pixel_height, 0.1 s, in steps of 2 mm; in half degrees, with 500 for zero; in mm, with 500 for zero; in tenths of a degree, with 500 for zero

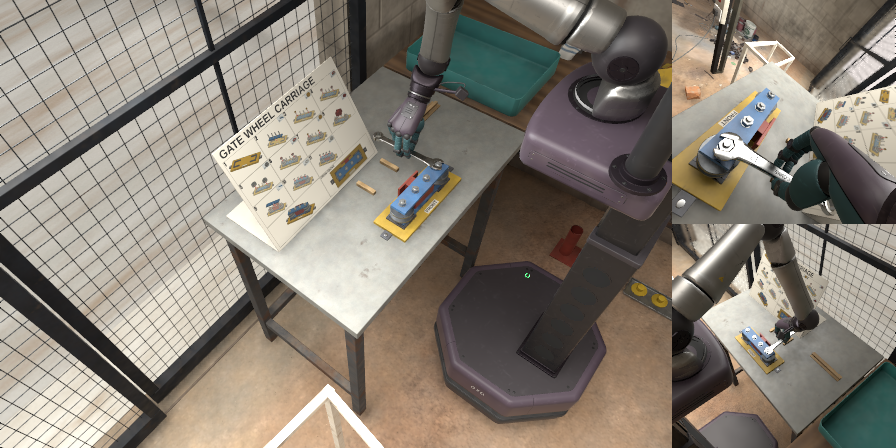R 136 1002 960, 1 100 -2, -63 -1 -78, 13, tips 15 33 124, 24 60 126, 6 61 125, -10 44 56, -22 42 51. Base. Camera 1883, -5 81 59, 100 6 0

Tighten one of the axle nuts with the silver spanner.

R411145441500519500488t503518494i498488496m499493497r500500500l500500500 B500500500
